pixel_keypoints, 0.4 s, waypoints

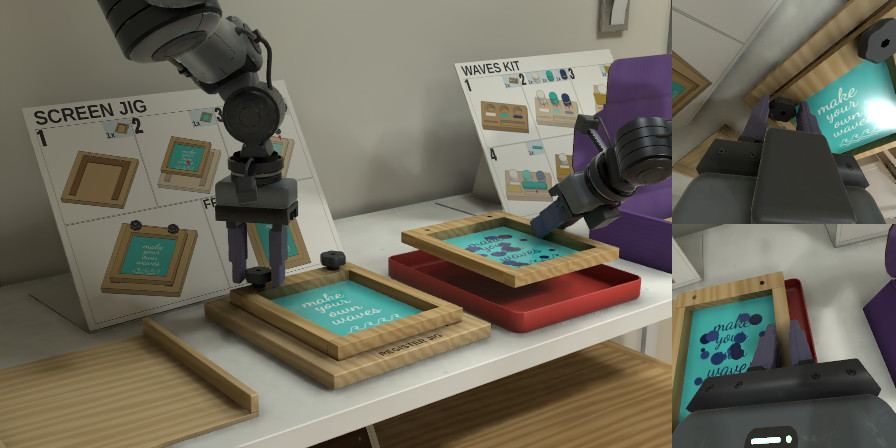R 303 1 1345, -42 44 79, 83 -16 53, 19. L -99 63 1211, 0 96 27, 97 6 -23, 41. Base. Camera 450, -1 -96 -27

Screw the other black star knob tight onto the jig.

R763440500705501504714497496 L420436500441564521403579479 B500500500
